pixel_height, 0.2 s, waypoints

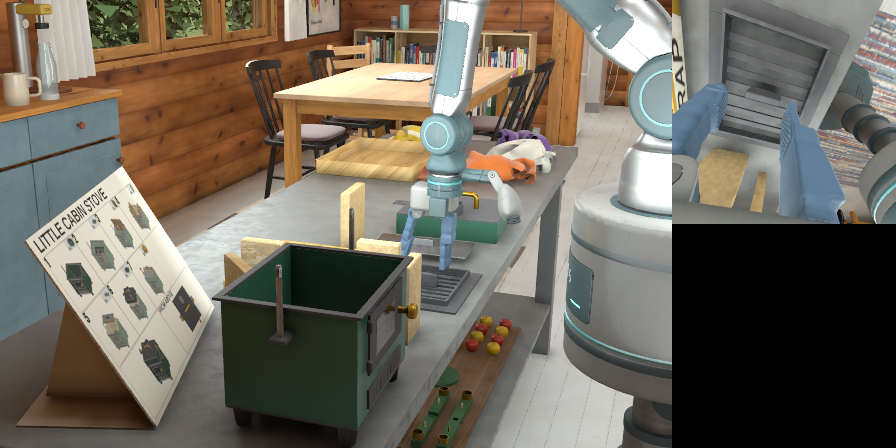R 199 530 1510, 0 100 1, 93 1 -38, 66. Base. Camera 590, 0 29 96, 100 0 0

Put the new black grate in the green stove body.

R440272037 B500500500
